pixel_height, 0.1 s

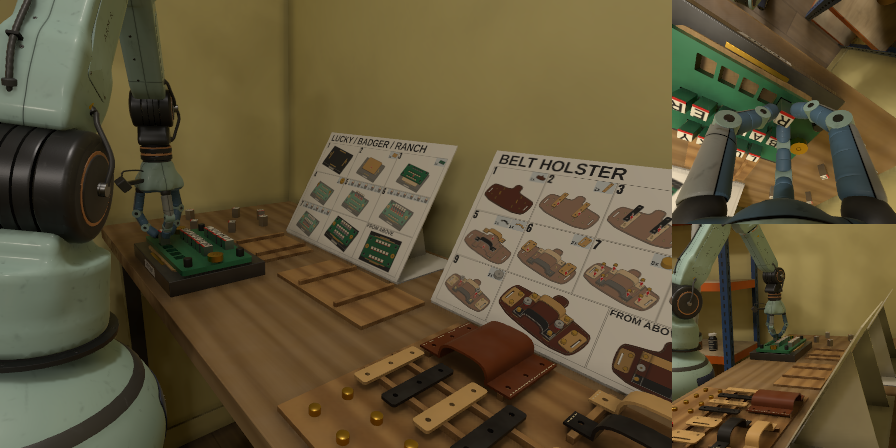R -359 266 854, 0 100 1, -62 -1 79, 17, tips 0 -15 146, 15 9 146, -15 8 146. Base. Camera 337, 1 27 96, 100 -3 0

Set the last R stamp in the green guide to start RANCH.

R163233065500500500486t500507497i489496495m511496495 B500500500
